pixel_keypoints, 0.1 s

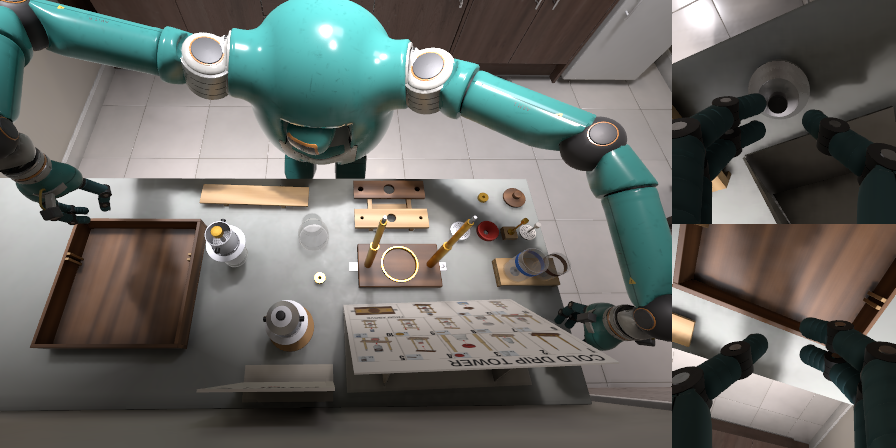R -501 -29 665, -3 41 91, -89 40 -20, 23, tips 0 -21 145, 12 20 147, -12 19 147. L 506 238 714, -1 40 92, -40 84 -37, 27, tips 0 23 146, 12 -21 147, -12 -21 147. Base. Camera 812, 2 -41 -91

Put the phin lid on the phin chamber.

R212431500266473499249483501t500500500i500500500m500500500 L768649501724672503727646499t500500500i500500500m500500500
